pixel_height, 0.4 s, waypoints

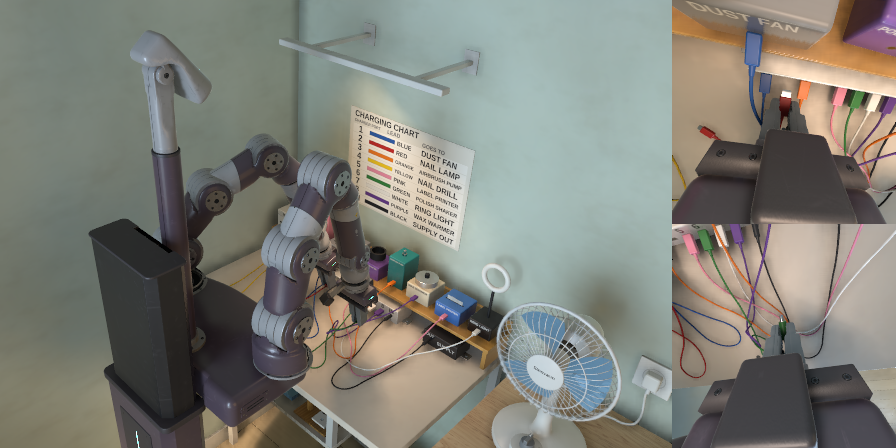R 102 1029 1271, 13 98 17, 73 2 -69, 9. L 24 1102 1523, 21 95 21, 72 0 -69, 15. Base. Camera 1154, 2 51 86, 100 -4 0

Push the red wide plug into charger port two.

R358317125500500500491 L329284035500500500485 B500500500
